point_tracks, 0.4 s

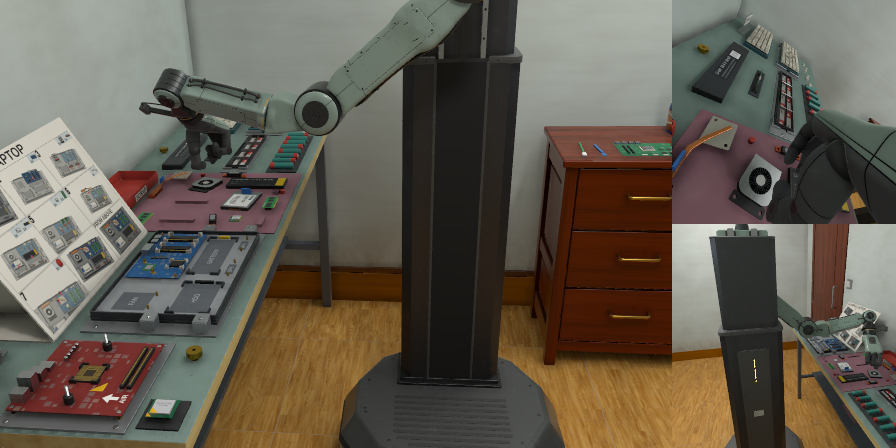R -321 -145 1705, 4 91 42, 42 -39 82, 13, tips 22 33 129, 23 79 131, 8 52 90, -13 48 80. Base. Camera 618, -4 -91 -41
0: (202.4, 119.7, 1.655)
1: (204.2, 168.0, 1.691)
2: (211.8, 163.7, 1.719)
3: (0.022, 0.033, 0.129)
4: (0.023, 0.079, 0.131)
5: (0.008, 0.052, 0.090)
6: (-0.013, 0.048, 0.080)
base: (0.000, 0.000, 0.000)

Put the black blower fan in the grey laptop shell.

0: (203.0, 120.1, 1.659)
1: (204.6, 168.3, 1.694)
2: (212.5, 164.0, 1.722)
